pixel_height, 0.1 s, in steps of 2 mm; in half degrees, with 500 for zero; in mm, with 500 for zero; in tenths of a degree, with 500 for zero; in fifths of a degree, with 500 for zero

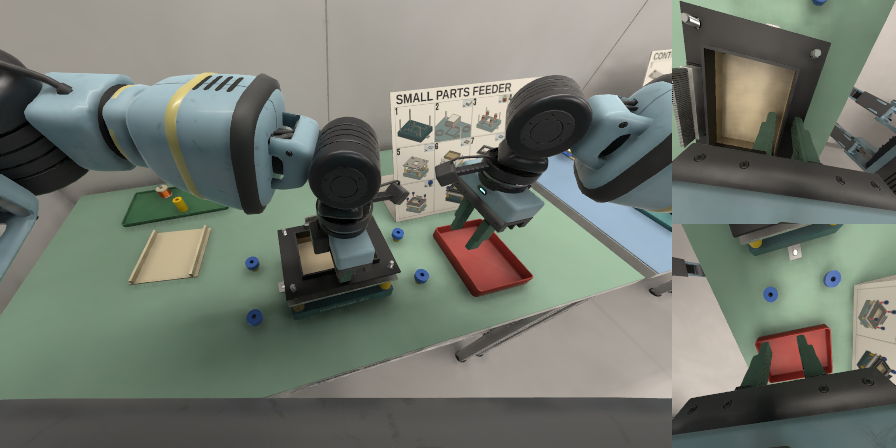R 234 327 266, 0 100 0, -26 0 97, 36. L 10 347 208, 0 100 2, 26 2 -97, 23. Base. Head 0 49. Camera 1337, 0 75 66, 100 0 0

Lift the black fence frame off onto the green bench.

R465232505 L341266495500500500477 B500500500
